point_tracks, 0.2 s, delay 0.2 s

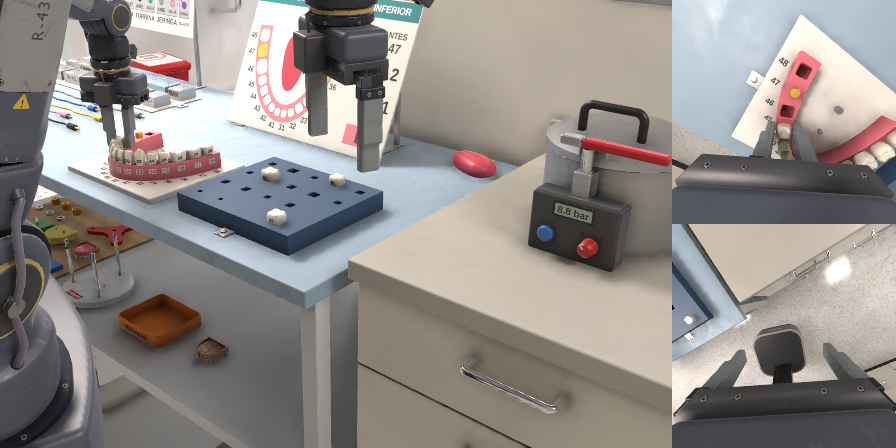R 6 -86 799, 1 90 43, 42 38 -82, 110. L -395 -156 1427, 1 91 42, 97 9 -21, 25. Base. Camera 511, -1 -91 -42
0: (340.2, 21.0, 0.748)
1: (315.2, 121.8, 0.853)
2: (369.4, 159.4, 0.746)
10: (111.6, 73.9, 1.377)
11: (131.3, 139.2, 1.423)
12: (108.7, 137.6, 1.432)
base: (0.000, 0.000, 0.000)

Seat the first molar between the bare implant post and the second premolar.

0: (340.1, 20.9, 0.748)
1: (315.1, 121.7, 0.853)
2: (369.3, 159.3, 0.746)
10: (110.7, 67.3, 1.372)
11: (132.6, 133.3, 1.417)
12: (105.6, 131.3, 1.428)
